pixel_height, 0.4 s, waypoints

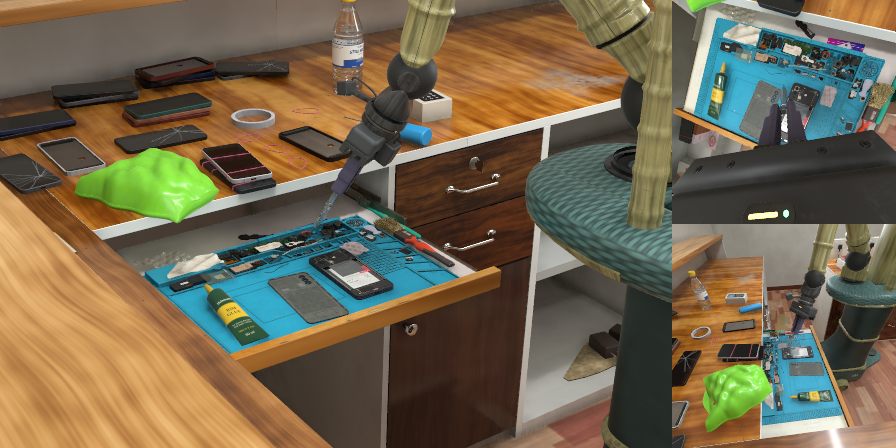R 16 707 1660, -47 88 13, 41 8 91, 10. Camera 869, 0 42 91, 100 -1 0

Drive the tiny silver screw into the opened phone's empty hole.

R346228133511451526496
